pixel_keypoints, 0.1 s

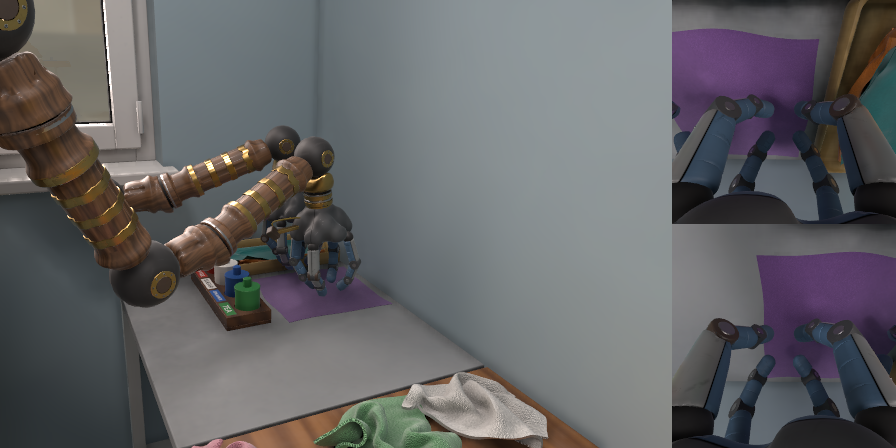R -21 127 1271, 8 93 35, 29 -36 89, 44, tips 0 -32 179, 32 0 179, 0 32 179, -32 0 179. L -100 81 1414, 7 94 35, -95 -4 30, 45, tips 0 32 179, 32 0 179, 0 -32 179, -32 0 179. Base. Camera 1341, 3 -95 -30

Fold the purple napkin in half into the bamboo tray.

R485510499484596497494575501t500501500i500500500m500500500r500500500 L454479500445547501473550499t500499500i500500500m500500500r500500500 B500500500
